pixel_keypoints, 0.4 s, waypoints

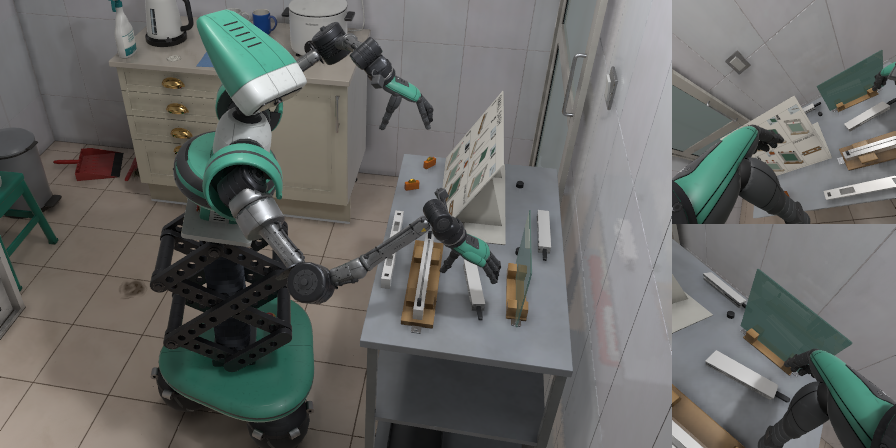R 322 114 1720, -5 70 71, 100 7 0, 96, tips 15 -12 123, 21 106 124, 4 106 125, -13 107 122, -28 104 102. L 180 -257 1826, 1 79 61, -100 4 -4, 96, tips 15 12 123, 21 -106 124, 4 -106 125, -13 -107 122, -28 -104 102. Base. Camera 2049, -1 -79 -61

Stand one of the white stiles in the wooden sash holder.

R647479527618537518664535519 L570288500 B500500500
